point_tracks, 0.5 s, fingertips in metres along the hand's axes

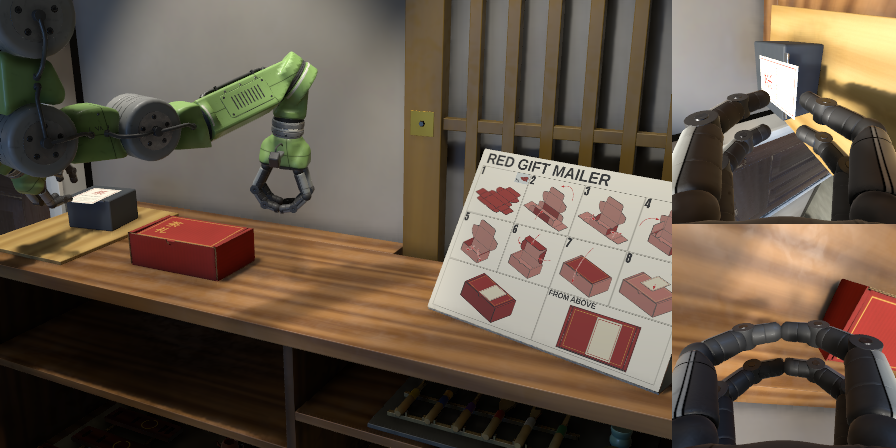R -106 -27 1491, -11 92 37, -98 -16 12, 0, tips 18 -8 131, 18 4 131, -18 6 131, -18 -7 131. L -597 -80 1715, 29 25 92, -17 96 -21, 26, tips 18 21 146, 18 -21 147, -18 -21 147, -18 21 147. Base. Camera 572, -2 -95 -31
0: (284.9, 148.5, 1.447)
1: (284.6, 209.8, 1.490)
2: (274.3, 208.1, 1.492)
3 thumb: (0.018, -0.008, 0.131)
4 index: (0.018, 0.004, 0.131)
5 middle: (-0.018, 0.006, 0.131)
6 ring: (-0.018, -0.007, 0.131)
10: (26.2, 168.9, 1.604)
11: (59.4, 196.3, 1.710)
12: (64.5, 176.3, 1.720)
13 thumb: (0.018, 0.021, 0.146)
14 index: (0.018, -0.021, 0.147)
15 middle: (-0.018, -0.021, 0.147)
16 ring: (-0.018, 0.021, 0.147)
base: (0.000, 0.000, 0.000)

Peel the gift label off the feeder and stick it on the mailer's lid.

0: (285.0, 148.3, 1.447)
1: (284.7, 209.7, 1.490)
2: (274.5, 208.0, 1.493)
3 thumb: (0.018, -0.007, 0.130)
4 index: (0.018, 0.002, 0.129)
5 middle: (-0.018, 0.004, 0.129)
6 ring: (-0.018, -0.005, 0.129)
10: (30.3, 178.8, 1.619)
11: (64.4, 201.3, 1.728)
12: (68.2, 182.7, 1.734)
13 thumb: (0.018, 0.019, 0.146)
14 index: (0.018, -0.019, 0.147)
15 middle: (-0.018, -0.019, 0.147)
16 ring: (-0.018, 0.019, 0.147)
